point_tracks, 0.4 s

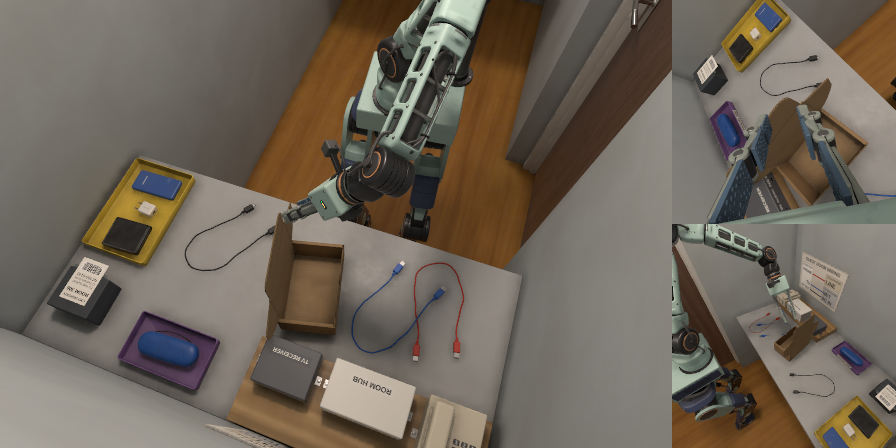R -79 -29 952, -57 19 80, 64 -51 58, 36. Base. Camera 1173, -3 -44 -90
0: (329.7, 195.4, 0.857)
1: (288.0, 215.8, 0.936)
2: (306.3, 202.6, 0.969)
base: (0.000, 0.000, 0.000)

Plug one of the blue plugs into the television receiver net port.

0: (341.6, 219.2, 0.891)
1: (297.4, 238.0, 0.963)
2: (306.6, 216.4, 0.989)
